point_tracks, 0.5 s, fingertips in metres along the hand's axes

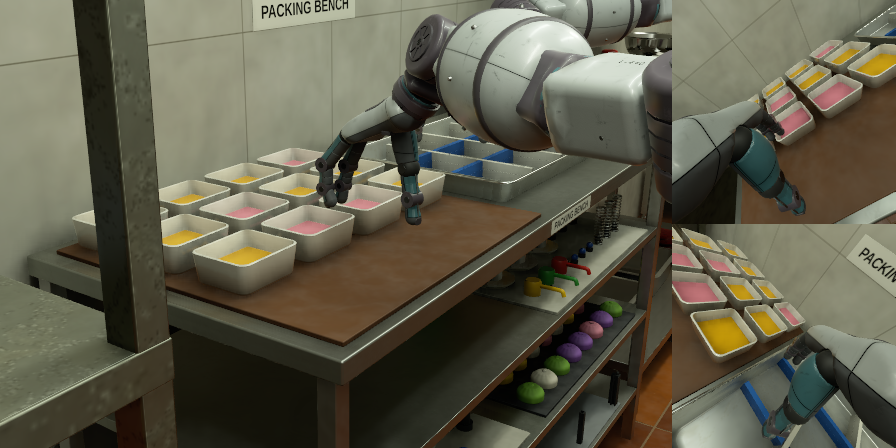R 228 -181 1677, 1 95 32, -99 -4 15, 111, tips 22 -8 153, 30 124 154, 5 124 154. L 54 -31 1201, -3 94 33, 79 22 -56, 111, tips 21 8 153, 30 -123 155, 5 -124 154. Base. Camera 479, 0 -95 -32
0: (451.5, 72.0, 1.638)
1: (482.7, 133.3, 1.667)
2: (416.4, 131.6, 1.687)
3 thumb: (0.022, -0.008, 0.153)
4 index: (0.030, 0.124, 0.154)
5 middle: (0.005, 0.124, 0.154)
10: (376.8, 118.3, 1.161)
11: (412.0, 210.9, 1.164)
12: (336.6, 191.8, 1.238)
13 thumb: (0.021, 0.008, 0.153)
14 index: (0.030, -0.123, 0.155)
15 middle: (0.005, -0.124, 0.154)
base: (0.000, 0.000, 0.000)

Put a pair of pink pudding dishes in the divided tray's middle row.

0: (423.1, 81.6, 1.539)
1: (453.7, 149.8, 1.548)
2: (389.6, 141.3, 1.610)
3 thumb: (0.021, -0.008, 0.153)
4 index: (0.030, 0.123, 0.154)
10: (388.9, 123.1, 1.183)
11: (425.1, 213.2, 1.186)
12: (348.7, 196.2, 1.258)
